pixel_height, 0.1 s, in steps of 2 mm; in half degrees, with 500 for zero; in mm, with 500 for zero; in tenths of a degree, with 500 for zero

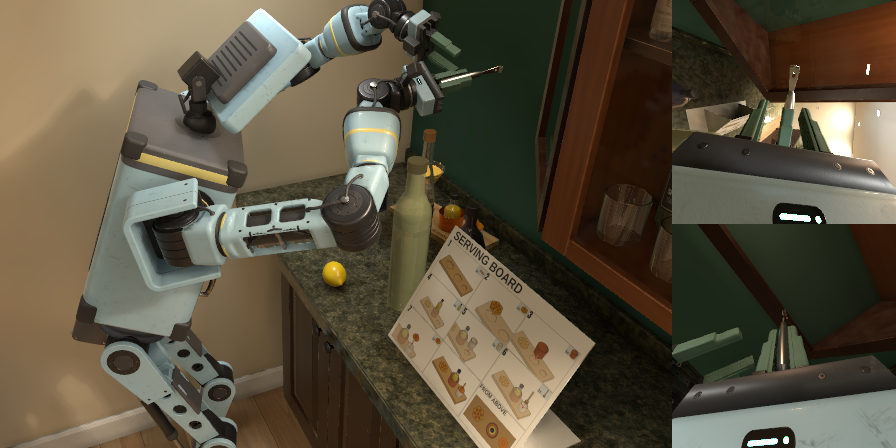R 285 473 1400, 94 -16 30, 34 40 -85, 13. L 271 455 1466, 68 31 -67, -6 -88 -48, 44. Base. Camera 1891, 1 52 86, 100 -2 0

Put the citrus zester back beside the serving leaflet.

R462077709500500500487 L457059721495499500500 B500500500
